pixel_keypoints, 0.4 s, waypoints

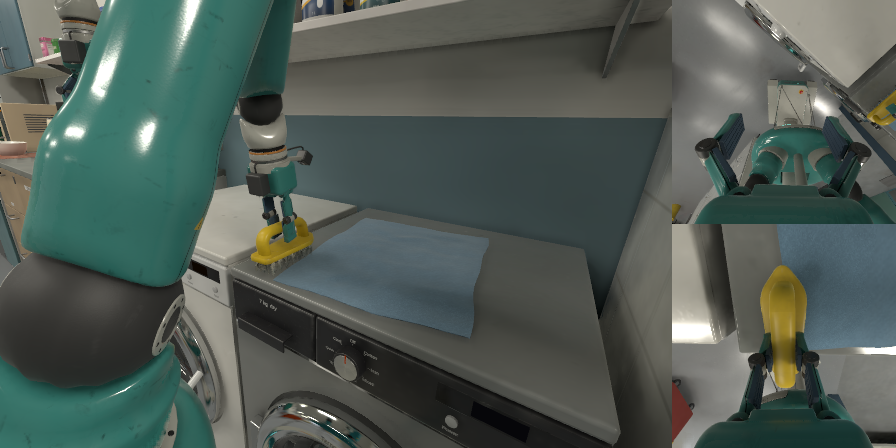R -103 14 592, 8 89 45, 85 18 -49, 24. L -464 -211 612, -2 95 32, 100 2 1, 96. Camera 1132, 2 -95 -32

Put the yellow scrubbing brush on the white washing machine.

R435401487441492478449496498 L253239499
